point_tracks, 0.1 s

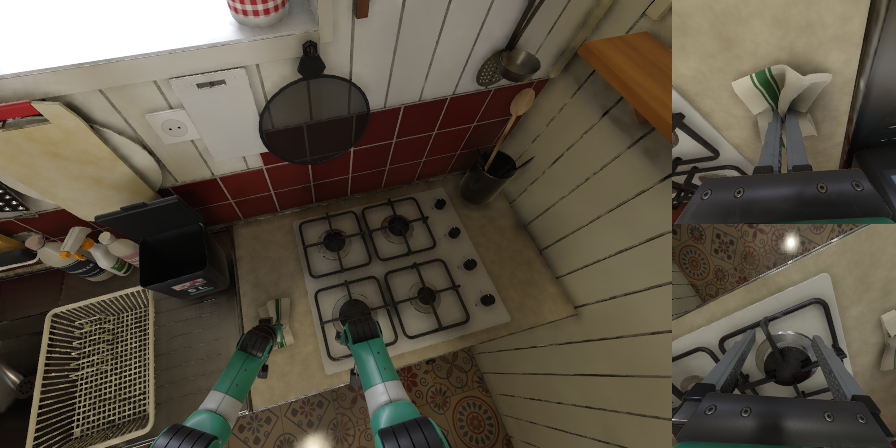R 54 330 788, 0 45 89, -97 -21 11, 80. L -184 307 864, -3 16 99, -99 10 -5, 5. Base. Camera 924, 0 -45 -89
0: (357.7, 338.9, 0.681)
1: (372.5, 347.5, 0.782)
2: (336.9, 338.3, 0.793)
10: (265.6, 333.8, 0.745)
11: (269.8, 325.3, 0.863)
12: (278.0, 324.4, 0.864)
base: (0.000, 0.000, 0.000)

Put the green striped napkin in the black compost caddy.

0: (357.9, 339.1, 0.680)
1: (372.7, 347.8, 0.782)
2: (337.1, 338.6, 0.793)
10: (265.7, 334.3, 0.746)
11: (269.5, 326.1, 0.864)
12: (278.4, 325.1, 0.865)
